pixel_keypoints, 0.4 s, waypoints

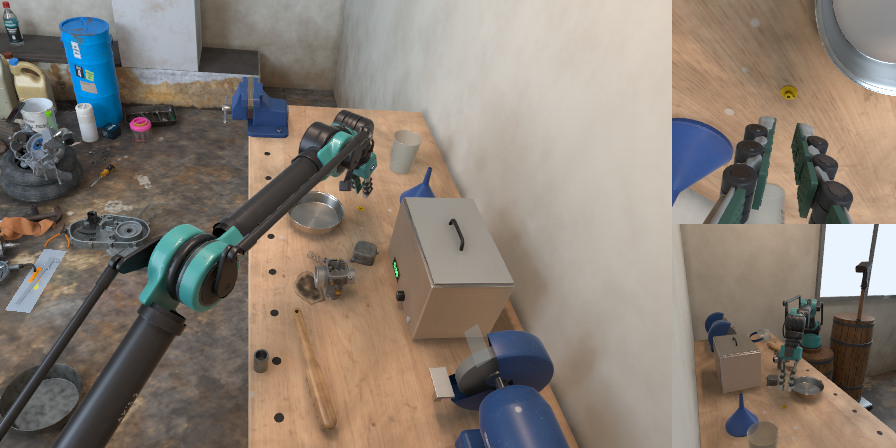R 68 -92 1350, 13 44 89, -82 -45 34, 16. Camera 903, 13 -74 -66

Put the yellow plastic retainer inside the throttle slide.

R521419514531458514519450513
